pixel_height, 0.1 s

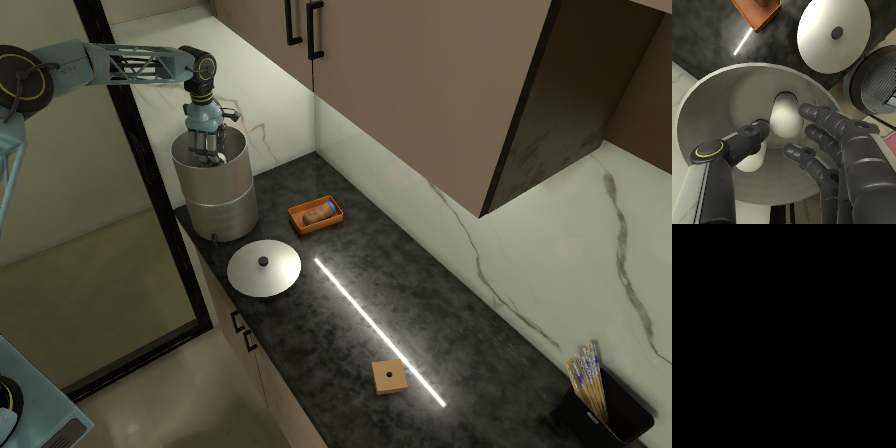R -358 824 1102, 0 100 0, -26 0 -97, 46, tips 0 -30 176, 30 27 178, 0 39 178, -30 10 173. Camera 1141, 1 72 70, 100 -1 0

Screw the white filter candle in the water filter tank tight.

R212147334500471500516t500491500i500511500m500509500r500519503
